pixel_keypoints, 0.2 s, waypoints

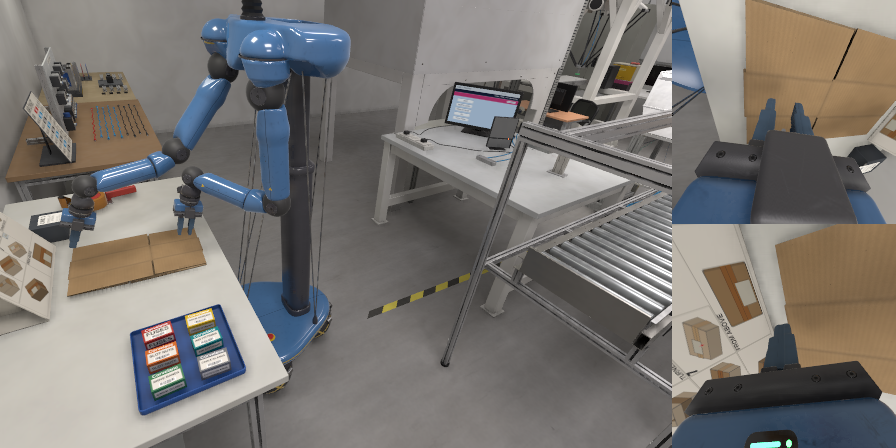R -920 67 1241, -42 85 31, 78 16 60, 0. L -576 26 1349, -30 87 39, -83 -4 -56, 25. Base. Camera 870, 6 -84 -53

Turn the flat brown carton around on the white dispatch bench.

R247492511 L354476510 B500500500
